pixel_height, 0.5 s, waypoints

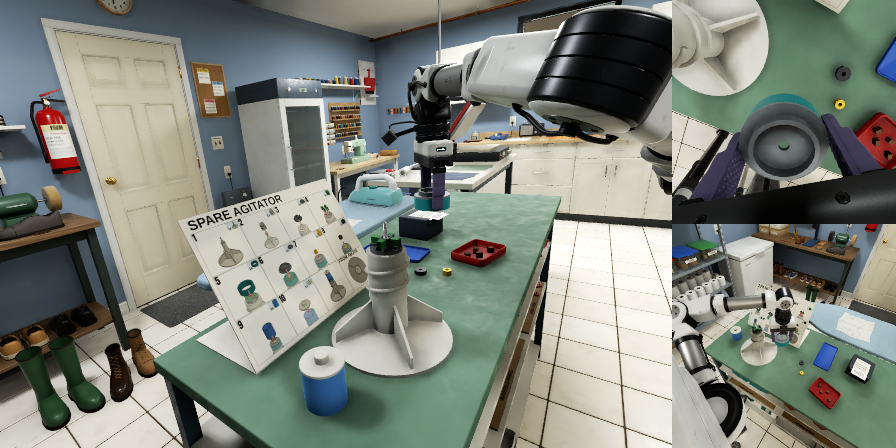R 187 167 682, -1 100 1, -2 -1 100, 70. Base. Camera 403, -3 29 96, 100 9 0

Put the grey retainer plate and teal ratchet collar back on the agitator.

R406204259499500500490 B500500500
